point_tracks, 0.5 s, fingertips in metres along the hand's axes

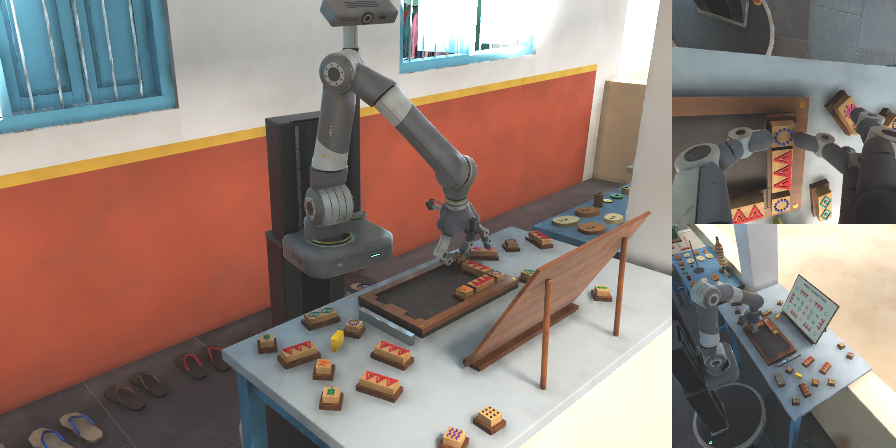R 342 88 1737, 13 80 58, 75 -47 47, 24, tips 0 -26 158, 30 95 176, 0 22 160, -30 95 176. Base. Camera 1652, -2 -93 -36
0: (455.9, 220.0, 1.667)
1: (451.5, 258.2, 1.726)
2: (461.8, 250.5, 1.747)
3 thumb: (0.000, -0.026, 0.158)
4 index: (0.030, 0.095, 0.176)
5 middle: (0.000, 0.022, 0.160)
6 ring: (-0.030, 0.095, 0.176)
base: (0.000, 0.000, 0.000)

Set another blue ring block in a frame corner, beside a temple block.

0: (452.4, 221.2, 1.679)
1: (453.2, 259.3, 1.734)
2: (460.0, 254.0, 1.748)
3 thumb: (0.000, -0.021, 0.156)
5 middle: (0.000, 0.013, 0.157)
6 ring: (-0.030, 0.094, 0.176)
